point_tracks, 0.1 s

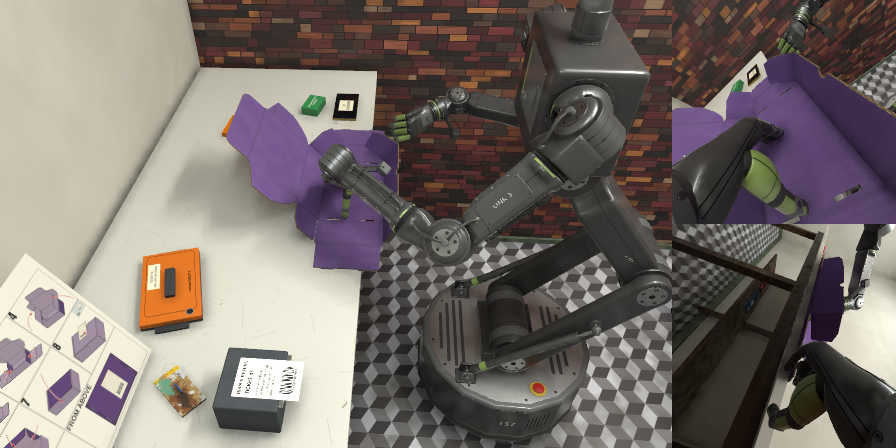R 157 -276 1657, -89 8 46, -32 60 -73, 35, tips 15 12 121, 15 81 119, 6 43 72, -10 40 65, -21 39 58. L 27 -64 1388, 1 71 70, -8 70 -71, 96, tips 15 11 122, 21 -105 125, 4 -106 125, -13 -107 122, -28 -104 102. Base. Camera 1711, -2 -73 -68
0: (425.8, 124.6, 1.602)
1: (389.7, 126.8, 1.677)
2: (385.1, 135.6, 1.637)
3: (0.015, 0.012, 0.121)
4: (0.015, 0.081, 0.119)
5: (0.006, 0.043, 0.072)
6: (-0.010, 0.040, 0.065)
7: (-0.021, 0.039, 0.058)
10: (346.2, 159.7, 1.304)
11: (344.2, 213.4, 1.347)
12: (347.4, 182.7, 1.429)
13: (0.015, 0.011, 0.122)
14: (0.021, -0.105, 0.125)
15: (0.004, -0.106, 0.125)
16: (-0.013, -0.107, 0.122)
17: (-0.028, -0.104, 0.102)
base: (0.000, 0.000, 0.000)

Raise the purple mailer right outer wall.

0: (419.5, 119.2, 1.587)
1: (383.8, 120.3, 1.665)
2: (378.2, 130.3, 1.621)
3: (0.015, 0.007, 0.118)
4: (0.015, 0.085, 0.119)
5: (0.006, 0.043, 0.074)
6: (-0.010, 0.040, 0.066)
7: (-0.021, 0.039, 0.059)
10: (346.7, 164.5, 1.314)
11: (345.5, 216.9, 1.356)
12: (348.6, 189.2, 1.434)
13: (0.016, 0.007, 0.124)
14: (0.021, -0.106, 0.124)
15: (0.005, -0.097, 0.127)
